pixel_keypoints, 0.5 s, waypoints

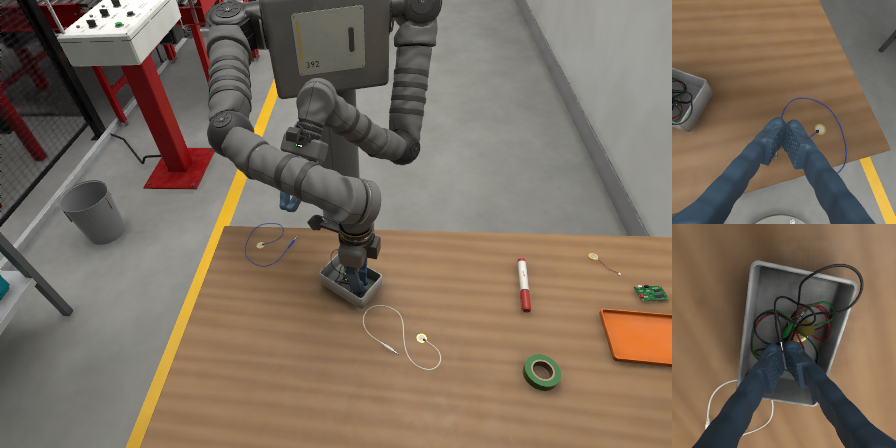R 51 131 952, 7 69 72, 32 -70 64, 2. L -110 -42 1005, -27 96 11, -88 -29 37, 0. Camera 806, -7 -69 -72

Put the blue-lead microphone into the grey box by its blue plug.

R520529491520592488524574496
